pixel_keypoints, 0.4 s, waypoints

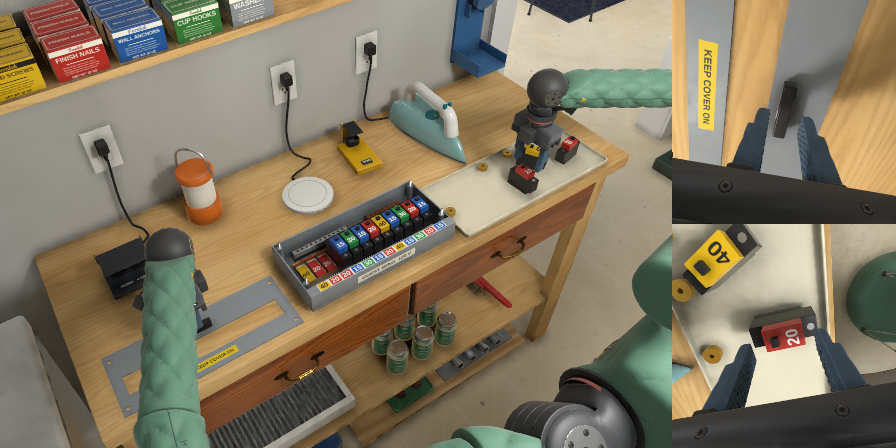R 482 -160 1481, 3 69 72, 59 57 -57, 56. L -297 195 1236, 4 69 72, -53 -60 60, 28. Base. Camera 1066, -3 -69 -72

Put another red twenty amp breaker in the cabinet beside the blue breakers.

R696361516676406514699429515 L345584500353626500362649500
